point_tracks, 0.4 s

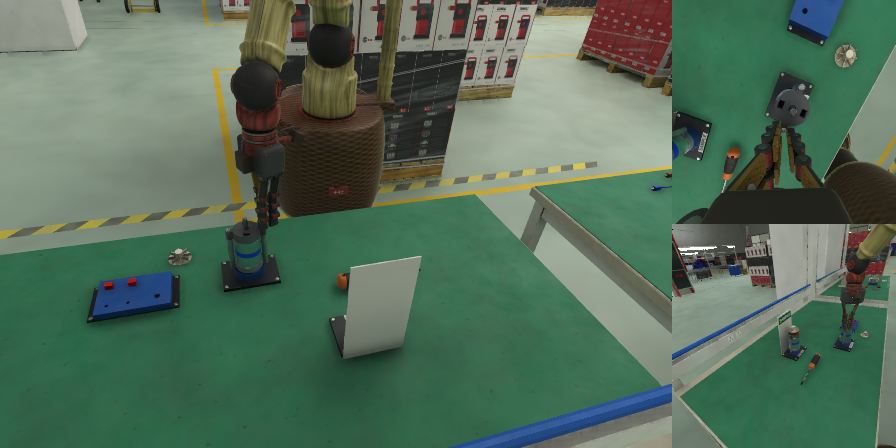R -148 -13 886, -5 80 60, -64 -49 59, 7. Base. Camera 677, 4 -80 -60
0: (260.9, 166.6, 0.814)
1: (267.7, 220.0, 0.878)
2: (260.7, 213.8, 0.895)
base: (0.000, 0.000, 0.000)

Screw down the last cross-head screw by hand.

0: (260.7, 168.2, 0.809)
1: (262.3, 221.4, 0.873)
2: (266.1, 215.9, 0.889)
